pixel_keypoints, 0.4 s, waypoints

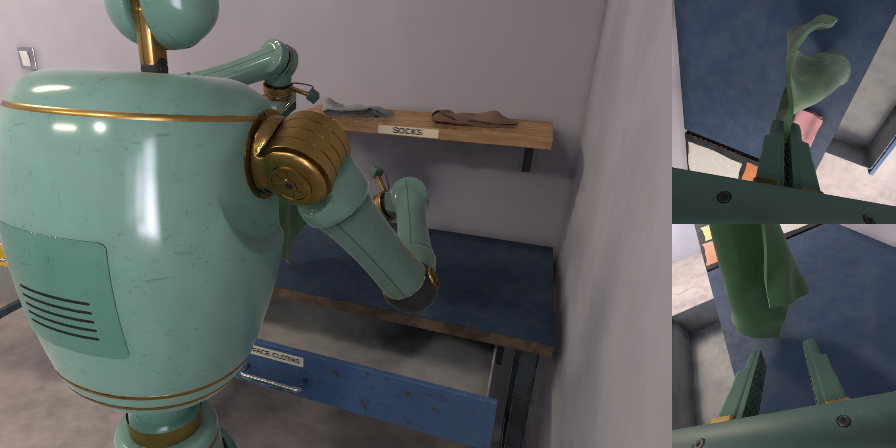R 18 -7 1248, -68 24 69, 63 -27 72, 36. L -144 -203 1271, -6 80 60, -35 55 -76, 3. Base. Camera 1390, 2 -93 -36

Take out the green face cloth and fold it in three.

R525484483487500501505494494 L441309501439381498445373502 B500500500
